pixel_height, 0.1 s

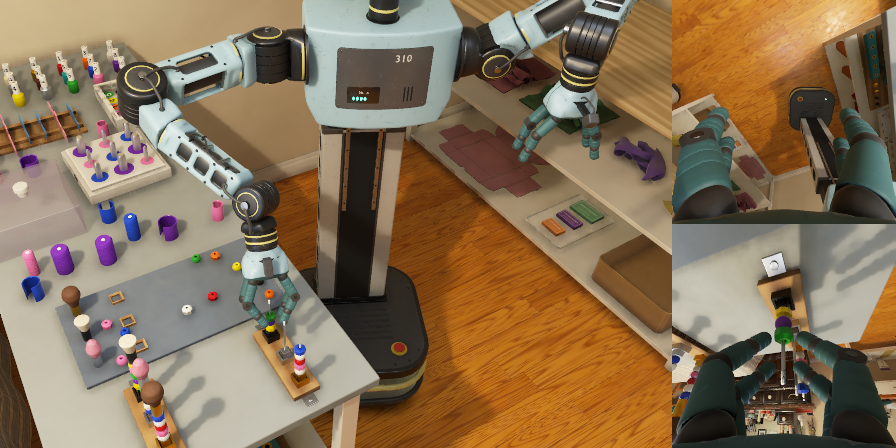R -84 981 806, 13 86 -49, 96 0 27, 25, tips 18 -20 131, 19 21 132, -19 18 130, -19 -17 130. L 427 715 995, 0 100 0, -99 0 -10, 112, tips 19 66 131, 19 -66 131, -19 -66 131, -19 66 131. Base. Camera 1076, 2 68 74, 100 -4 0

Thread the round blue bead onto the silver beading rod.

R270309099500500500501t500500500i500500500m500502501r500497501 L555147361500500500500 B500500500
